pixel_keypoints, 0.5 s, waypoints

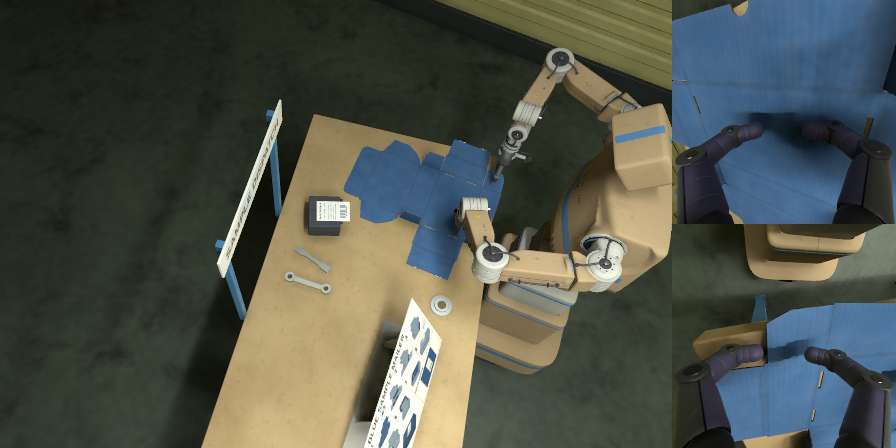R 599 -186 2039, -12 58 80, -38 72 -58, 40, tips 0 -29 130, 0 28 130. L 448 -22 1953, 10 8 99, -38 92 -4, 38, tips 0 26 128, 0 -28 131. Base. Camera 2525, 6 -45 -89

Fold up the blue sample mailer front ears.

R667397507657420508653439505t500500500i500500500 L626486503618503503625477503t500505503i500500499 B500500500
